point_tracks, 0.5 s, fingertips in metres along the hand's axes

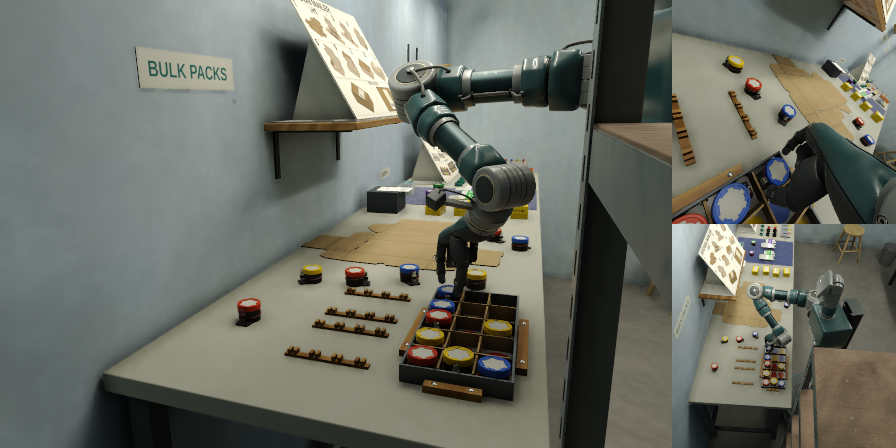R 207 107 902, -7 97 23, -21 -24 95, 32, tips 15 15 125, 15 79 126, 7 44 64, -10 42 57, -22 42 52. Base. Camera 367, -3 -97 -23
0: (457.0, 217.4, 0.874)
1: (454.8, 286.7, 0.877)
2: (442.6, 276.7, 0.926)
3 thumb: (0.015, 0.015, 0.125)
4 index: (0.015, 0.079, 0.126)
5 middle: (0.007, 0.044, 0.064)
6 ring: (-0.010, 0.042, 0.057)
7 little: (-0.022, 0.042, 0.052)
base: (0.000, 0.000, 0.000)

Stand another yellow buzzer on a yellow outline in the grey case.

0: (410.4, 197.8, 0.909)
1: (408.1, 264.5, 0.913)
2: (402.6, 255.9, 0.963)
3 thumb: (0.015, 0.016, 0.124)
4 index: (0.015, 0.080, 0.126)
5 middle: (0.007, 0.043, 0.074)
6 ring: (-0.010, 0.039, 0.063)
7 little: (-0.022, 0.040, 0.059)
